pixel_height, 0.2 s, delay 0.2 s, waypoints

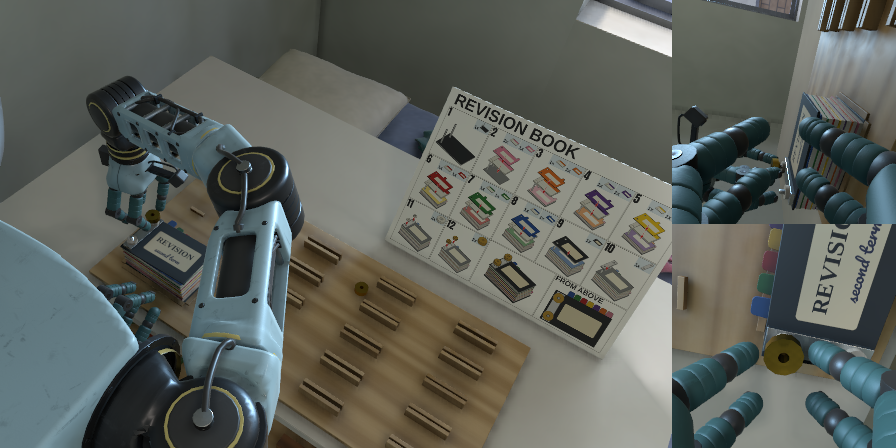R -245 806 676, 0 100 0, -34 0 -94, 29, tips 19 -23 131, 19 23 131, -19 22 131, -19 -22 131. L -212 792 491, 53 10 85, 10 98 -18, 17, tips 19 17 131, 19 -16 131, -19 -16 131, -19 16 131. Base. Camera 897, 7 77 64, 100 -9 0

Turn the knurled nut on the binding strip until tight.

R142210091500497500494t500504500i500495500m500495500r500505500 L139302105501500501501t500500500i500500500m500500500r500500500 B500500500
